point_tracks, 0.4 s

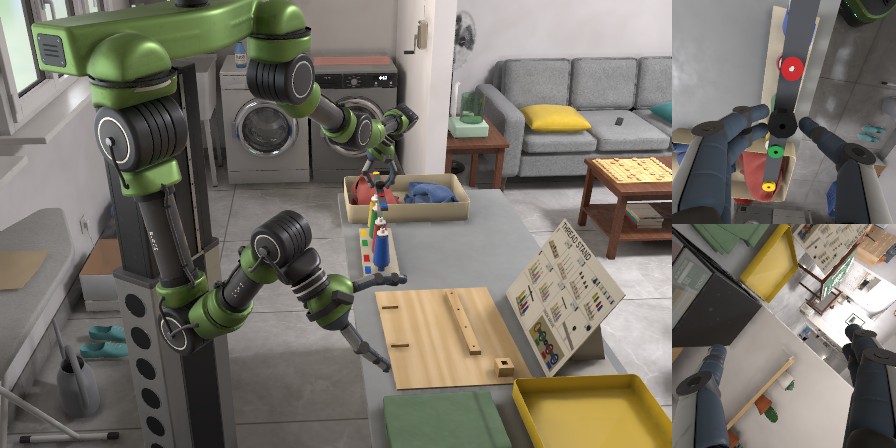R 89 163 1100, 84 33 43, 17 -91 37, 126, tips 0 -75 146, 12 74 147, -12 74 147. L 146 -136 2190, 0 89 45, -99 6 -11, 32, tips 0 25 146, 12 -24 147, -12 -24 147. Base. Camera 1932, 0 -89 -45
0: (327.9, 299.5, 1.049)
1: (381.8, 362.9, 1.073)
2: (394.2, 278.8, 1.127)
3: (0.000, -0.075, 0.146)
4: (0.012, 0.074, 0.147)
5: (-0.012, 0.074, 0.147)
10: (379.7, 148.4, 2.136)
11: (370.9, 182.7, 2.188)
12: (386.3, 181.9, 2.193)
13: (0.000, 0.025, 0.146)
14: (0.012, -0.024, 0.147)
15: (-0.012, -0.024, 0.147)
base: (0.000, 0.000, 0.000)

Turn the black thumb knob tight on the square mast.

0: (328.1, 299.7, 1.048)
1: (381.9, 363.0, 1.073)
2: (394.4, 278.9, 1.127)
10: (379.7, 148.5, 2.137)
11: (372.9, 182.7, 2.189)
12: (384.8, 182.1, 2.192)
13: (0.000, 0.017, 0.144)
14: (0.012, -0.017, 0.146)
15: (-0.012, -0.017, 0.146)
